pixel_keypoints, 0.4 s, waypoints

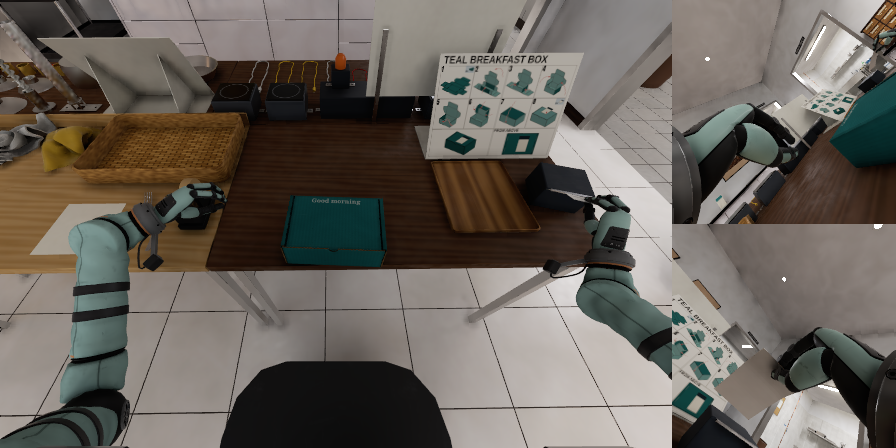R 541 -47 524, 27 -61 74, 7 -76 -65, 0, tips 13 35 103, 17 41 104, 4 41 105. L -254 -47 542, 59 -3 81, -49 78 39, 5, tips 13 -31 105, 18 -48 105, 3 -48 105. Base. Head 0 47. Camera 1350, 0 -57 -82

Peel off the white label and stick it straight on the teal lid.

R733527497702475496708463496t504526486i498482489m500488493 L320463502382473501386460501t500500500i500500500m500500500 B500500500
